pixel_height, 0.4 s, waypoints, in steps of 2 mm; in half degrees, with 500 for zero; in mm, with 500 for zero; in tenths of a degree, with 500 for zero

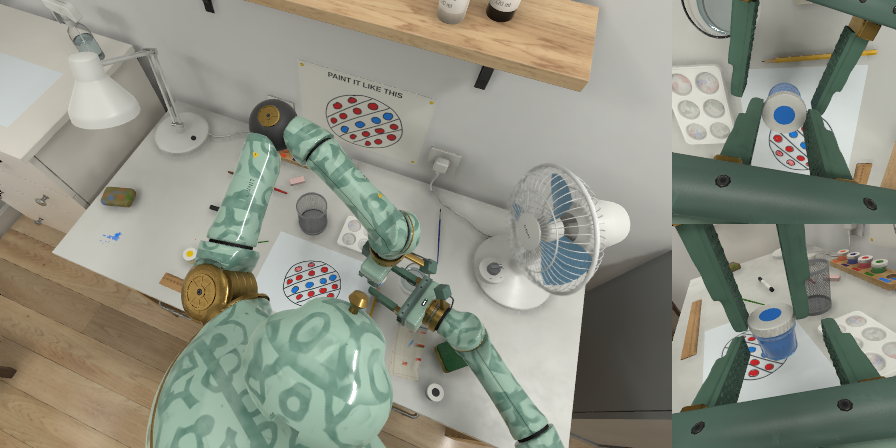R 117 820 279, -76 17 62, 63 -1 78, 64. L 103 790 283, -1 100 0, -60 -1 -80, 37. Base. Camera 1700, 1 89 46, 100 -1 0

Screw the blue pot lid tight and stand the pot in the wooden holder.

L378272455500500500490 B500500500
